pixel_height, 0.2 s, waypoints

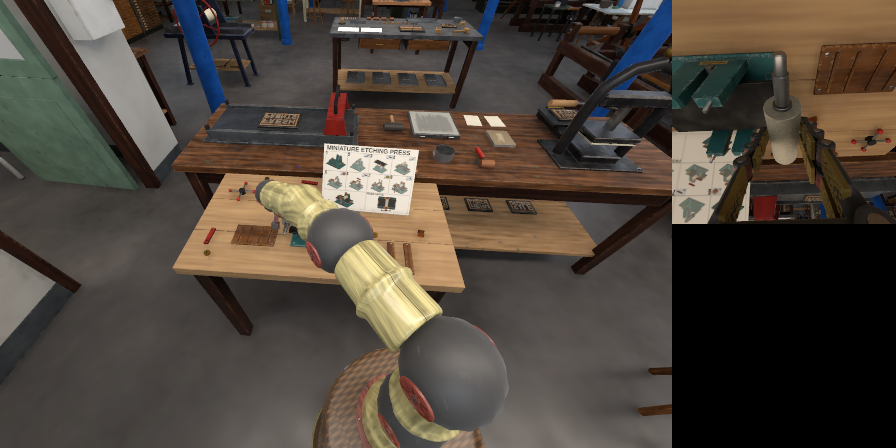R -186 755 726, 4 85 53, -100 0 7, 43. Base. Head -29 48. Camera 905, 0 75 66, 100 0 0

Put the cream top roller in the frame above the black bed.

R309205185501500500491
